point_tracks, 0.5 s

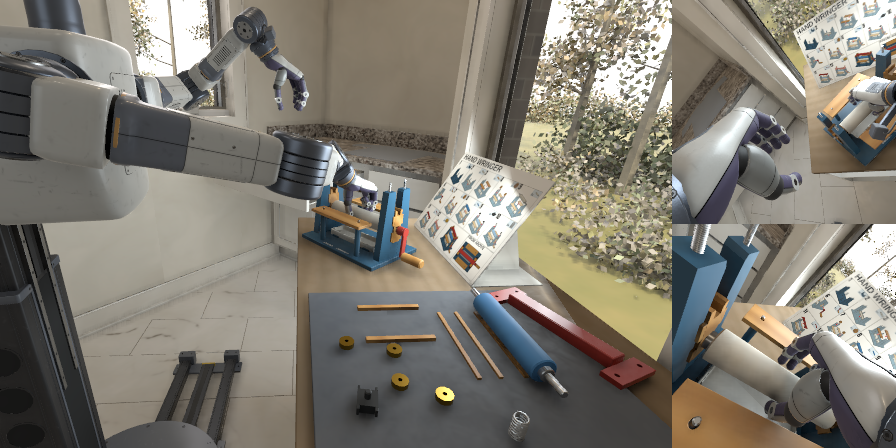R 69 -31 1025, 9 89 46, 73 -37 57, 52, tips 15 13 124, 24 80 125, 6 80 125, -10 41 66, -22 39 60. L -132 -343 1015, -5 94 35, -88 13 -46, 42, tips 15 -18 125, 21 -75 125, 4 -76 125, -12 -76 122, -27 -78 109. Base. Camera 1258, 4 -94 -35
0: (356.0, 173.4, 0.970)
1: (349.9, 216.8, 1.004)
2: (367.0, 208.1, 1.046)
3: (0.015, 0.013, 0.124)
4: (0.024, 0.080, 0.125)
5: (0.006, 0.080, 0.125)
6: (-0.010, 0.041, 0.066)
7: (-0.022, 0.039, 0.060)
10: (289.4, 59.1, 0.973)
11: (279.1, 104.3, 1.001)
12: (299.3, 104.9, 1.029)
13: (0.015, -0.018, 0.125)
14: (0.021, -0.075, 0.125)
15: (0.004, -0.076, 0.125)
16: (-0.012, -0.076, 0.122)
17: (-0.027, -0.078, 0.109)
base: (0.000, 0.000, 0.000)

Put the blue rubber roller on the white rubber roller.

0: (356.1, 173.7, 0.970)
1: (351.3, 216.4, 1.007)
2: (365.8, 209.0, 1.042)
3: (0.015, 0.017, 0.124)
4: (0.024, 0.073, 0.125)
5: (0.006, 0.074, 0.125)
7: (-0.021, 0.038, 0.060)
10: (289.4, 59.1, 0.973)
11: (279.0, 104.3, 1.001)
12: (299.3, 104.9, 1.029)
13: (0.016, -0.018, 0.124)
14: (0.021, -0.075, 0.126)
